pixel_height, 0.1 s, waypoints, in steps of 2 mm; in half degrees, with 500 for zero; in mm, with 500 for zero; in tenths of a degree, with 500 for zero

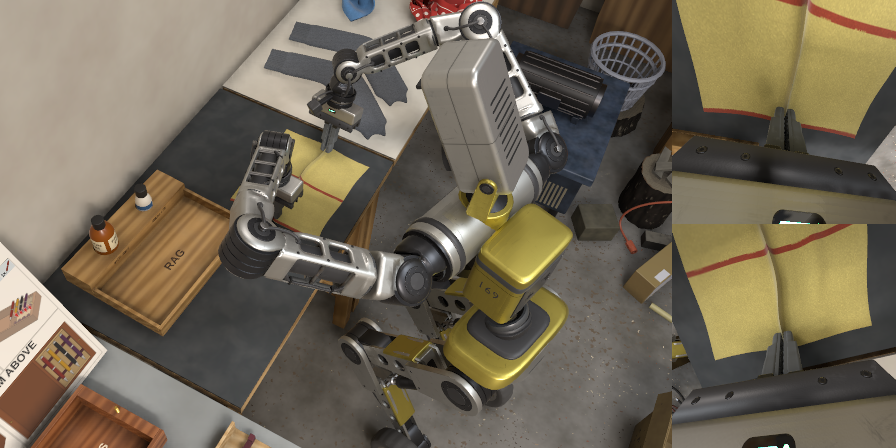R 58 1216 1084, -15 95 -26, -86 0 51, 2. L -54 1218 890, 0 100 0, 86 0 -50, 3. Base. Camera 2052, 5 82 58, 100 -6 0

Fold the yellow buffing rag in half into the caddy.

R326146417500500499499 L274211415499501500503 B499500500
